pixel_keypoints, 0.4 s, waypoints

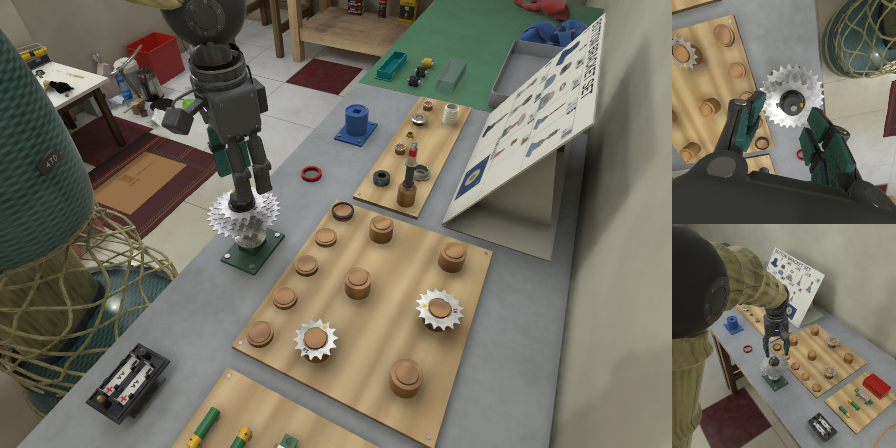R -136 -73 586, 1 68 73, -57 -60 56, 57. Camera 546, -1 -68 -73

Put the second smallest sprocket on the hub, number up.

R498386448519523443479462466
